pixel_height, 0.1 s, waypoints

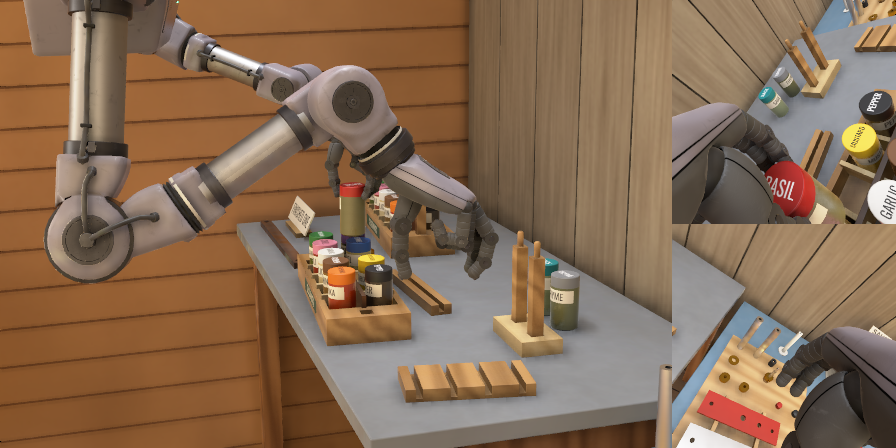R 110 319 1076, 0 100 0, 100 0 9, 63, tips 14 8 124, 24 85 125, 5 85 126, -11 40 66, -27 38 59. L 22 381 1793, -1 100 0, -93 -1 38, 40, tips 15 -18 124, 23 -73 125, 5 -73 125, -12 -43 55, -28 -40 50. Base. Camera 588, -1 24 97, 100 3 0

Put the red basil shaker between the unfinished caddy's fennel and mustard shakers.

R438265269500499500501t500500500i500500500m500500500r500500500l500500500 L356192206501454499486t502476494i499512497m500512496r500500500l500500500 B500500500
